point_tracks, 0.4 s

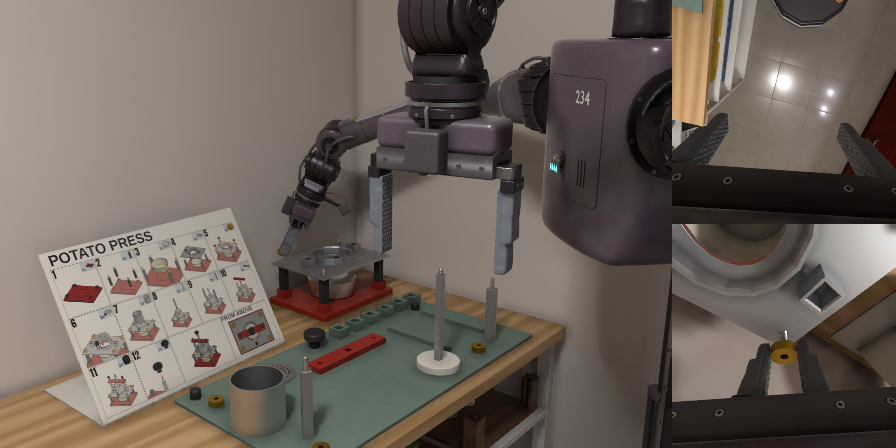R -117 56 1632, -42 88 22, 3 26 -96, 26. L 96 22 650, 1 97 26, 84 13 -53, 110. Base. Camera 615, -1 -97 -26
0: (305.7, 201.0, 1.606)
1: (284.7, 244.2, 1.654)
2: (284.0, 249.9, 1.610)
10: (443.1, 116.5, 0.619)
11: (507.4, 258.7, 0.616)
12: (377.7, 237.2, 0.685)
base: (0.000, 0.000, 0.000)

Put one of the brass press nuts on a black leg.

0: (305.8, 205.6, 1.608)
1: (284.6, 250.1, 1.644)
2: (284.3, 252.7, 1.625)
10: (443.5, 116.4, 0.619)
11: (507.7, 258.7, 0.616)
12: (378.0, 237.1, 0.685)
